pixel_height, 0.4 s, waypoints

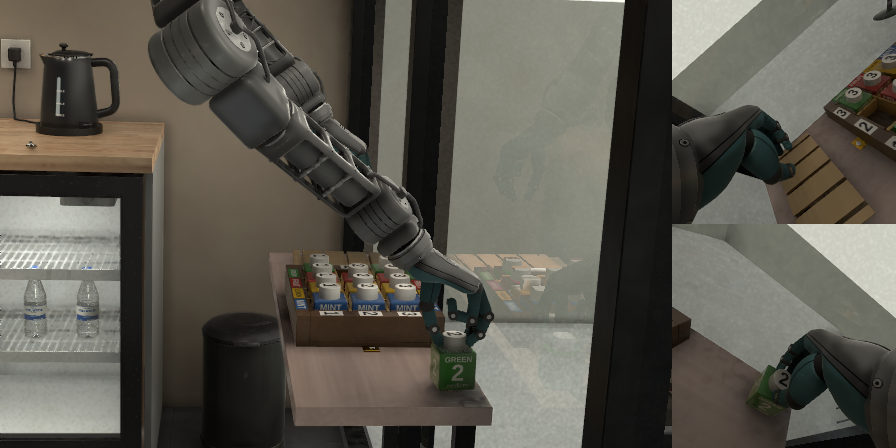R 189 503 1520, 9 100 1, 99 -9 12, 28, tips 14 26 125, 24 68 126, 6 69 125, -10 41 60. L 34 418 2132, 0 100 0, -100 0 9, 20, tips 15 -29 124, 24 -64 125, 6 -64 125, -10 -40 66. Base. Camera 582, 1 22 97, 100 -4 0

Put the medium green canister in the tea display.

R429290118500502500485t501514496i499493498m500495499r500501497 L344189165500500500501t500500500i500500500m500500500r500500500 B500500500
